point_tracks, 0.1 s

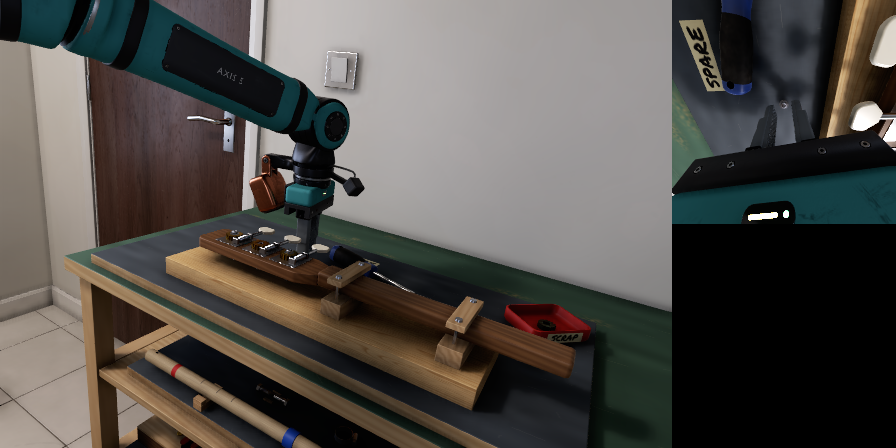R -54 44 792, -11 95 30, -35 25 -90, 22. Camera 335, 11 -95 -30
0: (311.2, 182.5, 0.756)
1: (309.8, 243.6, 0.812)
2: (300.2, 250.6, 0.773)

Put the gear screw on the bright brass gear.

0: (310.5, 189.4, 0.760)
1: (309.2, 249.8, 0.815)
2: (299.6, 257.0, 0.777)
